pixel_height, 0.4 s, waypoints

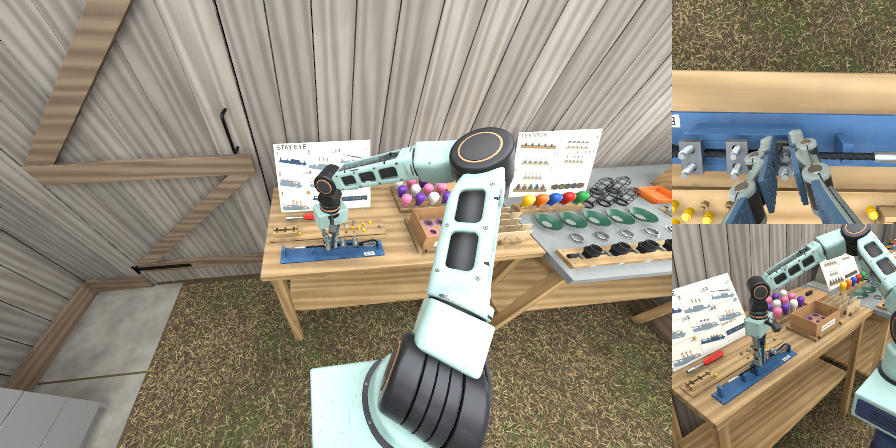R -18 643 511, 0 100 1, -93 0 -37, 13. Base. Camera 725, 0 73 69, 100 0 0

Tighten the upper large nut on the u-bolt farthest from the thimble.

R328242081500600502495 B500500500
